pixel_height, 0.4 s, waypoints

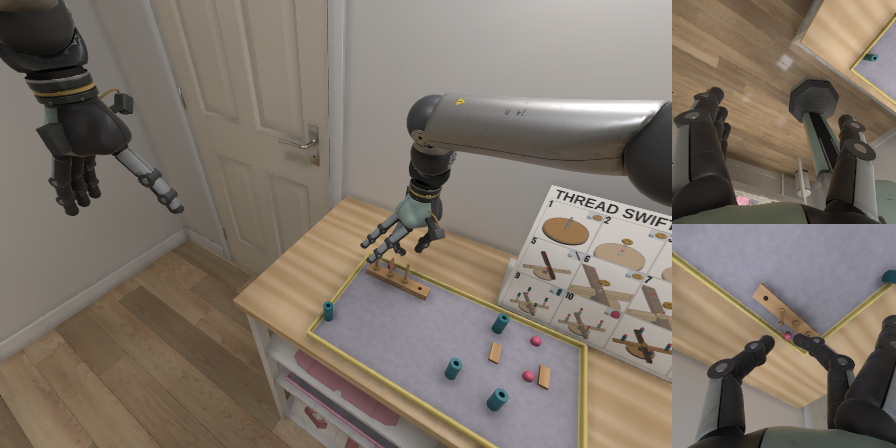R 169 471 484, -1 100 1, -97 0 -22, 21, tips 0 -20 145, 23 102 129, 0 18 147, -23 103 129. L -316 259 369, 0 100 0, 99 0 -11, 126, tips 0 76 145, 23 -74 147, 0 -74 147, -23 -74 147. Base. Camera 614, 0 64 77, 100 0 0

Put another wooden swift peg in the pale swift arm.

R405272054499502500501t500500500i500500500m500500499r500500501 L125200354500500500500 B500500500
